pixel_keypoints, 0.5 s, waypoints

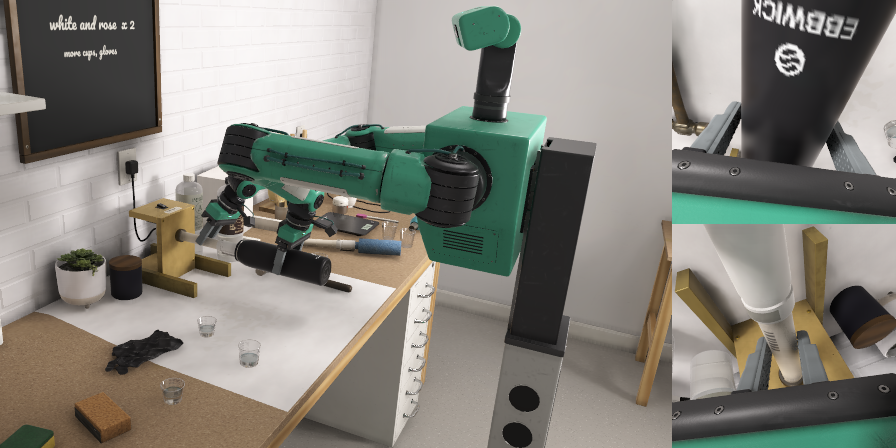R -374 45 1783, -58 76 29, -39 5 -92, 27. L -135 107 1686, -28 87 40, -42 26 -87, 85. Base. Camera 796, 7 -94 -33

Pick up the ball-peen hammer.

R390472500377519511358522488 L462500499439568496460548502 B500500500
